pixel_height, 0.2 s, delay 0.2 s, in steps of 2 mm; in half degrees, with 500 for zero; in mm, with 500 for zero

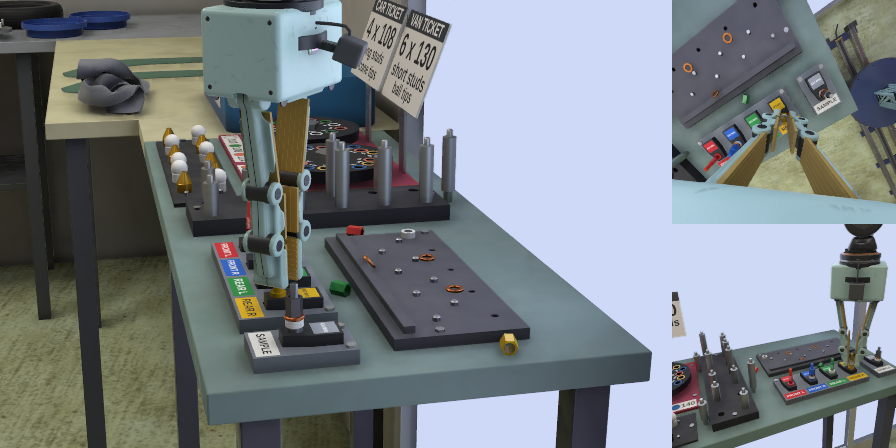R -56 346 1011, 0 100 0, -46 0 -89, 15. Camera 1208, 0 29 96, 100 0 0

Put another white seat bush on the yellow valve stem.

R277267427500500500497
